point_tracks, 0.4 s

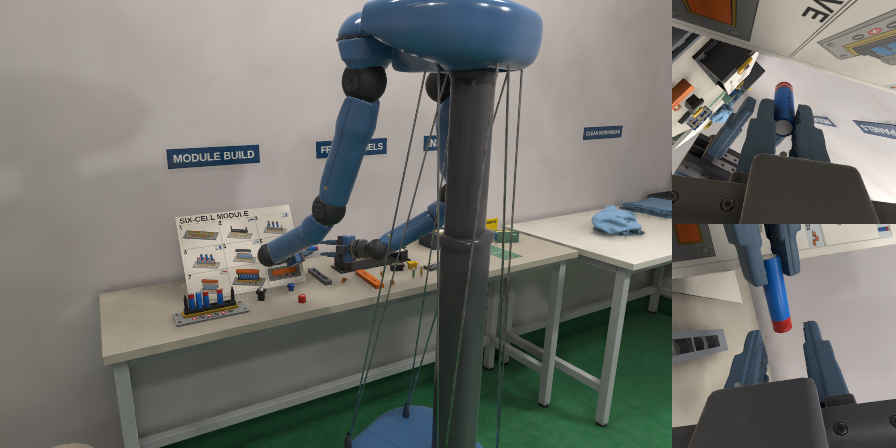R -42 90 1768, -84 0 55, -3 -100 -4, 32. L -106 94 1743, 51 -4 86, -40 -90 20, 17. Base. Camera 645, -1 -97 -25
0: (351.2, 247.9, 1.702)
1: (324.0, 254.1, 1.769)
2: (323.6, 240.2, 1.767)
10: (286.8, 251.5, 1.640)
11: (304.4, 244.1, 1.746)
12: (308.3, 253.2, 1.739)
base: (0.000, 0.000, 0.000)

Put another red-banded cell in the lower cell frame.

0: (361.4, 237.5, 1.748)
1: (340.7, 247.1, 1.835)
2: (341.7, 235.9, 1.847)
10: (265.1, 243.3, 1.570)
11: (282.7, 248.2, 1.680)
12: (285.2, 256.3, 1.665)
